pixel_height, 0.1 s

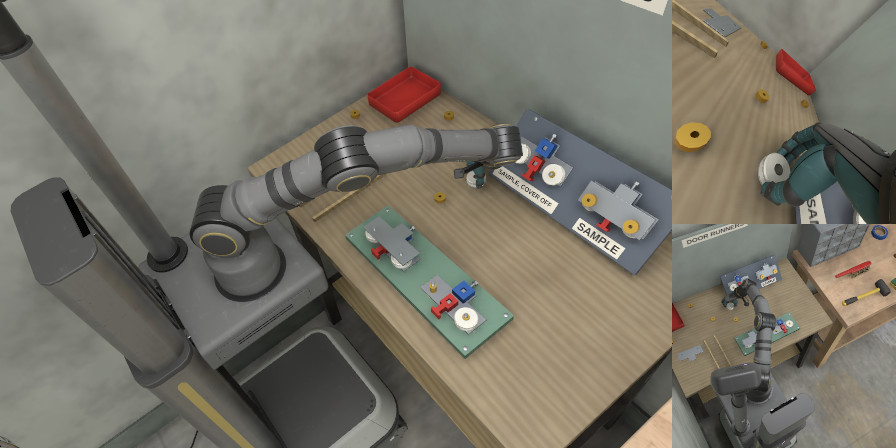R 164 875 800, 0 100 0, -10 0 100, 35, tips 13 16 104, 18 63 105, 4 63 106. Base. Camera 891, -13 77 62, 99 17 0

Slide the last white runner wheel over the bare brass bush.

R475175017500500500485t502528491i499481494m500489496 B500500500
